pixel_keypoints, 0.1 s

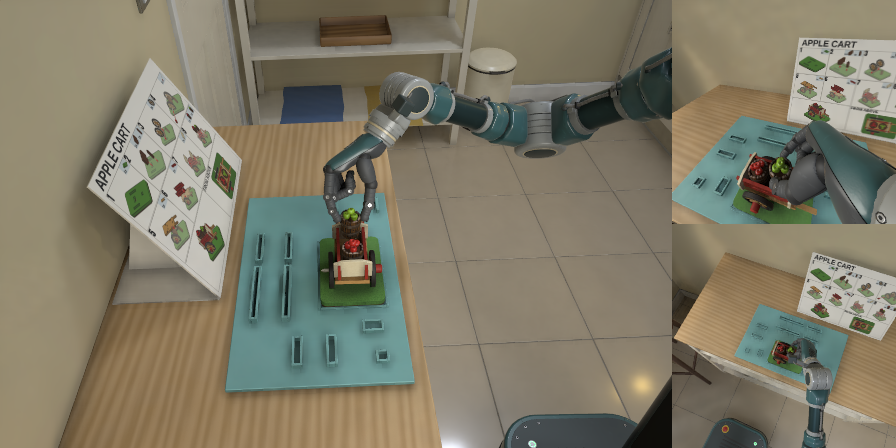R 22 -17 928, 4 99 11, -100 4 0, 19, tips 14 22 125, 15 67 126, 6 45 63, -10 43 56, -22 41 51. Base. Camera 750, -2 -74 -67

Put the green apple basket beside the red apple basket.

R509381503519486503505488503t501509498i501491498m500500500r500500500l501499501 B500500500
